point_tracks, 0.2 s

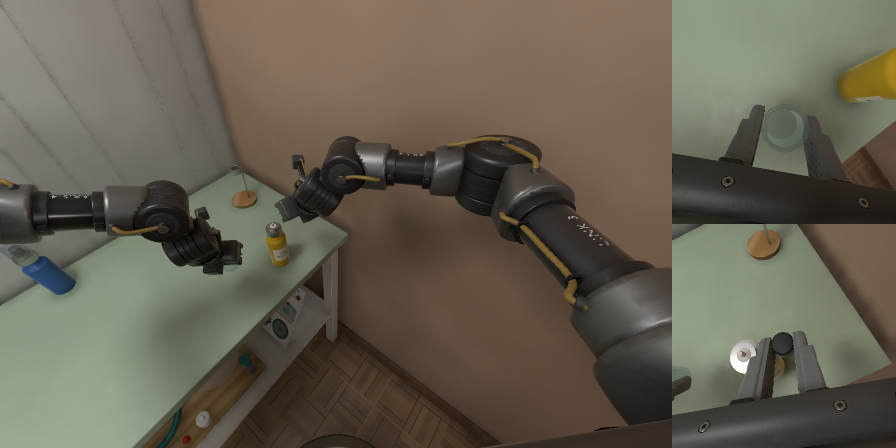R -115 -40 724, -41 9 91, 80 -44 41, 19. L -272 94 714, -3 30 95, 100 -4 4, 38. Base. Camera 700, 0 -68 -73
0: (304.9, 199.3, 0.615)
1: (283.7, 210.5, 0.716)
2: (296.9, 204.1, 0.732)
10: (209.1, 250.3, 0.600)
11: (239.6, 259.4, 0.716)
12: (216.4, 260.5, 0.713)
base: (0.000, 0.000, 0.000)

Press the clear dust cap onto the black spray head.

0: (296.0, 202.6, 0.609)
1: (279.3, 211.8, 0.714)
2: (286.1, 208.5, 0.722)
10: (209.1, 250.4, 0.600)
11: (232.2, 259.9, 0.715)
12: (223.9, 260.3, 0.714)
